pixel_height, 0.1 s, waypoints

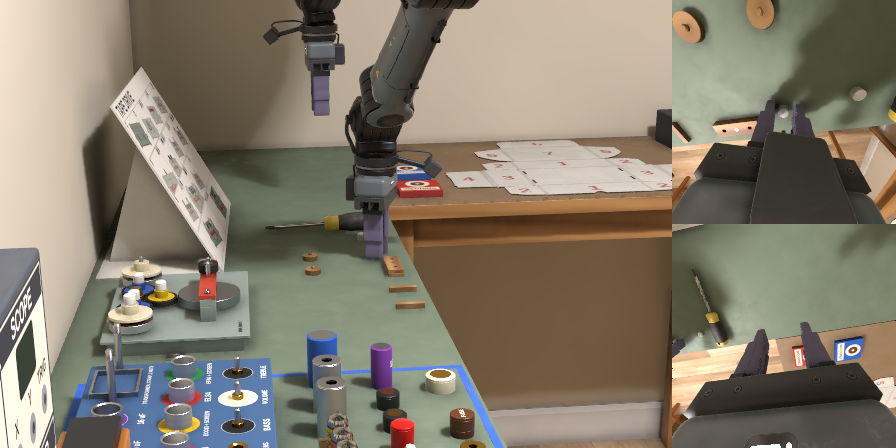R -34 343 2025, 0 100 0, -9 0 100, 46. L 56 511 1671, 0 100 0, 25 0 97, 27. Base. Camera 526, 0 27 96, 100 2 0

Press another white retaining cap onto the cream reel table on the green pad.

R319106182500501500500 L375246015500500500473 B500500500
